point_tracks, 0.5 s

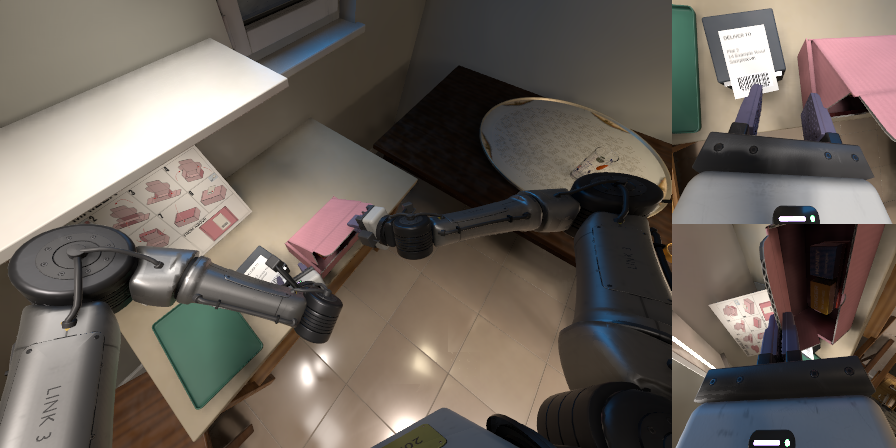R 52 -3 589, -60 -16 78, 47 73 50, 2. L -107 133 562, -43 -18 88, 81 -50 29, 50. Base. Head -22 61. Camera 1489, 0 -48 -88
0: (391.1, 230.3, 0.495)
1: (353.0, 218.7, 0.584)
2: (356.6, 224.9, 0.595)
10: (307.7, 299.1, 0.456)
11: (304.1, 268.4, 0.572)
12: (279.9, 284.4, 0.551)
base: (0.000, 0.000, 0.000)
head: (-0.383, 1.072)

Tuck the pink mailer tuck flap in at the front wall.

0: (390.7, 230.4, 0.495)
1: (352.9, 219.1, 0.585)
2: (356.2, 224.7, 0.595)
10: (253.2, 270.2, 0.466)
11: (284.3, 259.8, 0.586)
12: (255.6, 263.0, 0.586)
